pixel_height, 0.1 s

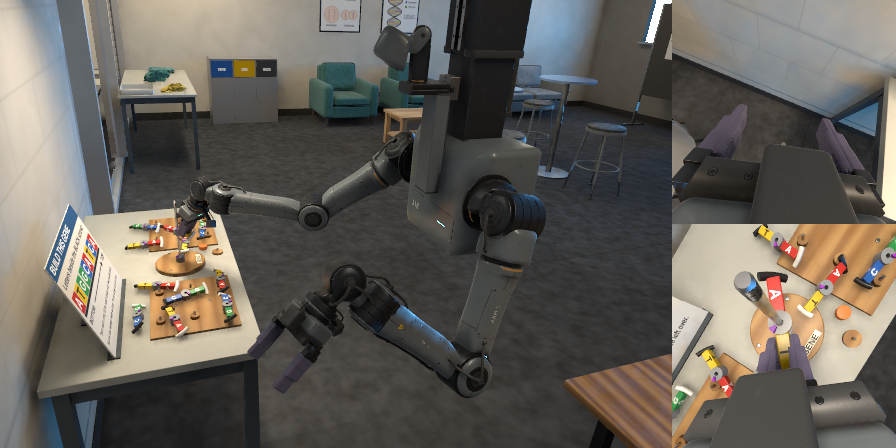R -488 722 1541, -45 86 26, 50 0 87, 17. L -99 604 721, -63 65 -41, -55 0 84, 94. Base. Camera 854, 1 40 92, 100 -4 0

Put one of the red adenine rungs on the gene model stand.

R184240094500508500483 L268366250 B500500500
